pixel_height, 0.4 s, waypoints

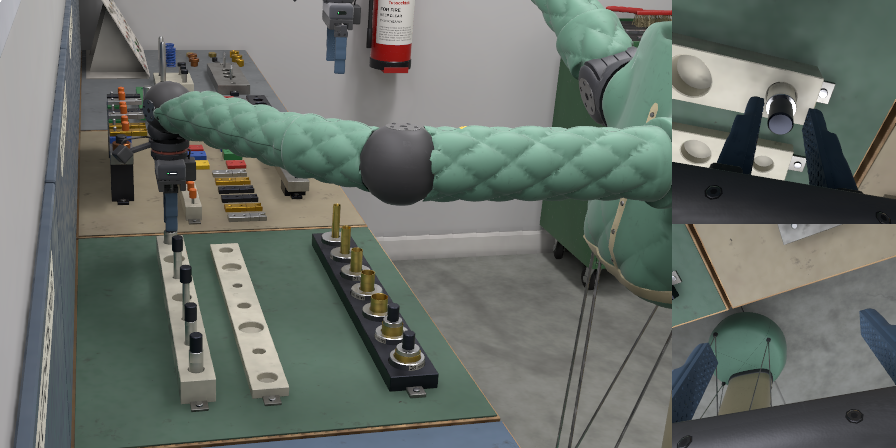R 19 432 2037, 0 100 0, -14 0 99, 110. L -266 660 1696, 0 100 0, -22 0 97, 31. Base. Camera 737, 2 36 93, 100 -5 0

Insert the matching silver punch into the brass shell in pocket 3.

R334060305500500500500 L170220077 B500500500
